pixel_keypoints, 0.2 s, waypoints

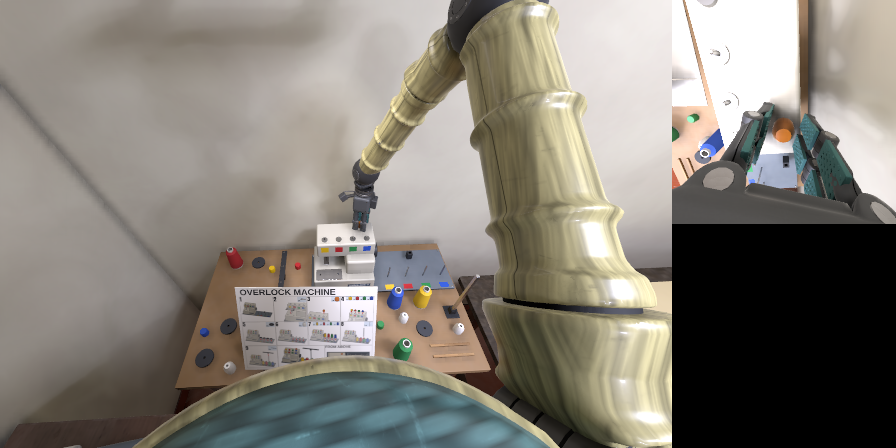R 95 -6 952, 0 69 72, 30 -69 66, 38. Base. Head -13 46. Camera 921, 0 -70 -72

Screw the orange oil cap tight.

R526460500525505499523489501 B500500500
